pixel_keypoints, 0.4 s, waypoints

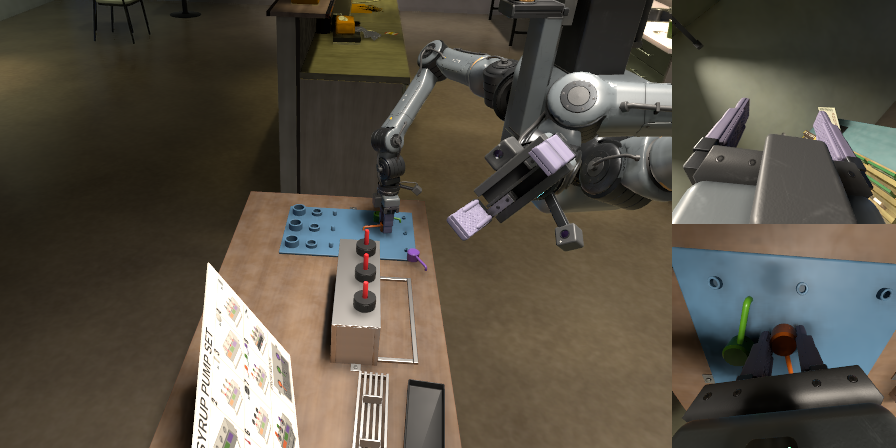R 158 6 1783, -3 85 53, 19 52 -83, 35. L 160 -29 543, -52 24 -82, -61 58 55, 94. Base. Camera 1748, 3 -85 -53

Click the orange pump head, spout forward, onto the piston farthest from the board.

R552435481547480479551491484 B500500500
